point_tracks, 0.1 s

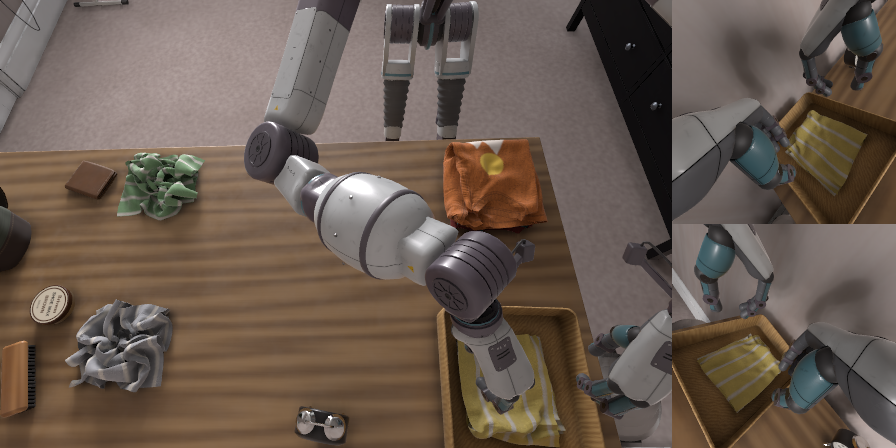R 244 232 621, 5 38 92, 42 83 -36, 34, tips 22 30 153, 30 85 155, 6 85 154. L 424 233 608, 6 37 93, 43 -85 31, 34, tips 22 -31 153, 30 -85 155, 6 -86 155. Base. Camera 1641, -6 -41 -91
0: (508.3, 359.2, 0.510)
1: (472.0, 346.4, 0.631)
2: (490.5, 377.9, 0.611)
3: (0.022, 0.030, 0.153)
4: (0.030, 0.085, 0.155)
5: (0.006, 0.085, 0.154)
10: (646.6, 364.0, 0.497)
11: (597.6, 349.3, 0.616)
12: (590.5, 381.4, 0.600)
13: (0.022, -0.031, 0.153)
14: (0.030, -0.085, 0.155)
15: (0.006, -0.086, 0.155)
base: (0.000, 0.000, 0.000)

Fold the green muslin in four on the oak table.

0: (504.5, 344.2, 0.505)
1: (468.4, 336.3, 0.625)
2: (487.9, 367.3, 0.604)
3: (0.022, 0.031, 0.153)
10: (654.5, 348.2, 0.491)
11: (604.3, 338.6, 0.610)
12: (596.9, 370.3, 0.593)
13: (0.022, -0.030, 0.153)
14: (0.030, -0.086, 0.155)
15: (0.006, -0.085, 0.154)
